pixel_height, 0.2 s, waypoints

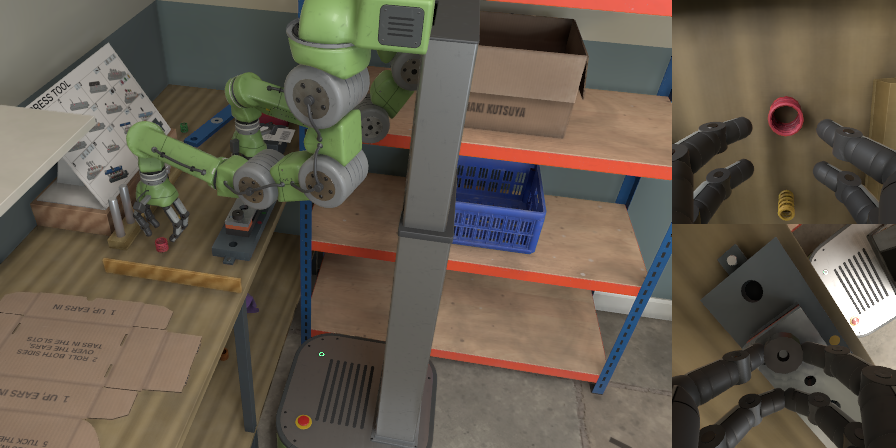R -197 900 1334, 0 100 0, 71 0 -71, 21, tips 18 -19 146, 18 19 147, -18 5 141, -18 -5 141. L -393 938 1163, 1 100 0, -96 1 28, 47, tips 18 32 147, 18 -32 147, -18 -32 147, -18 32 146. Base. Camera 985, 2 62 79, 100 -3 0

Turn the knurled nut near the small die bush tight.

R249177085500555500485t500525488i500464481m500481489r500519489 L163229047500500500501t500500500i500500500m500500500r500500500 B500500500
